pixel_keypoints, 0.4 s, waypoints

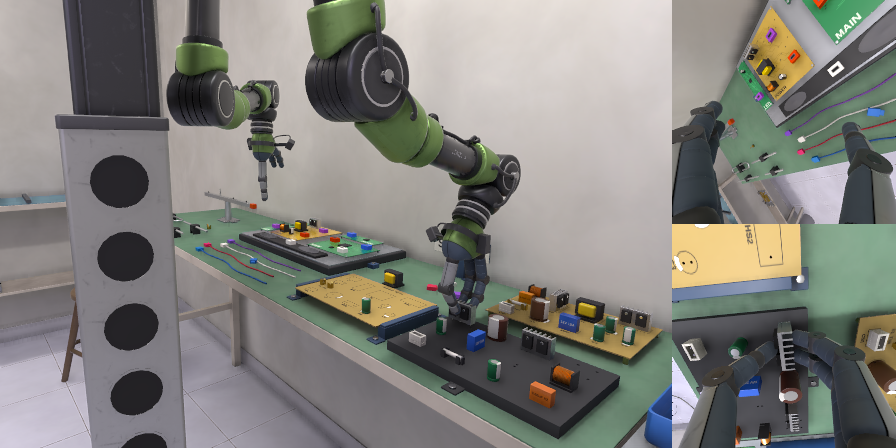R 221 141 780, 1 98 21, 78 -14 61, 14, tips 0 -16 145, 12 16 147, -12 16 146. L -185 -130 1263, 8 72 69, -15 69 -71, 126, tips 0 75 145, 12 -74 147, -12 -74 147. Base. Camera 342, 1 -98 -19

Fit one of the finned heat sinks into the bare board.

R588493562583587574590583561t500509497i500493498m500493498 L427378500 B500500500
